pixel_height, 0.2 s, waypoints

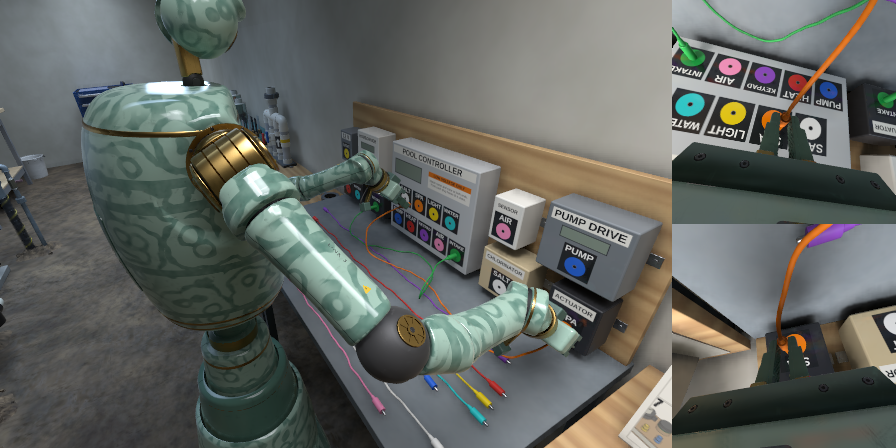R 422 577 522, 62 72 33, -47 0 88, 12. L 181 477 982, 61 72 33, -47 0 88, 13. Base. Camera 655, -3 48 88, 100 6 0

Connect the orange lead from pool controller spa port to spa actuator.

R552333070500501500488 L407205170500500500487 B500500500
